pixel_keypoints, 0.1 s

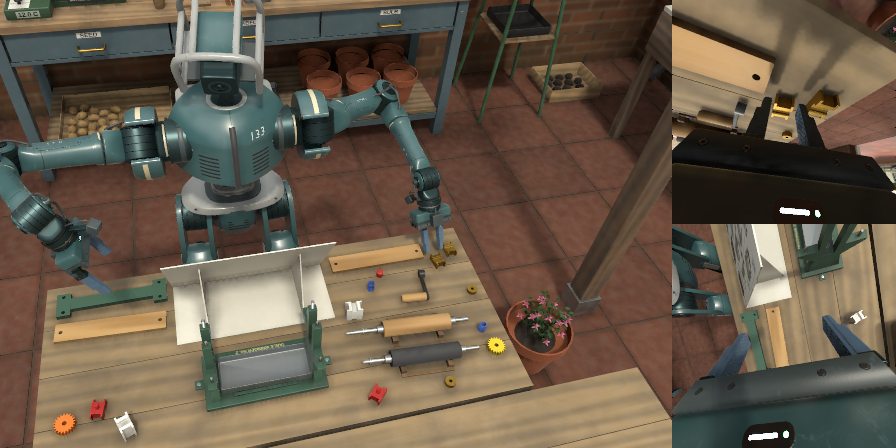R -510 99 1329, 38 56 74, 23 72 -66, 101. L 289 66 1794, 14 93 35, 92 -25 30, 35. Base. Camera 1372, 5 -69 -73

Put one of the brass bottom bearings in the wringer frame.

R231522500 L593483503604536503588543503 B500500500
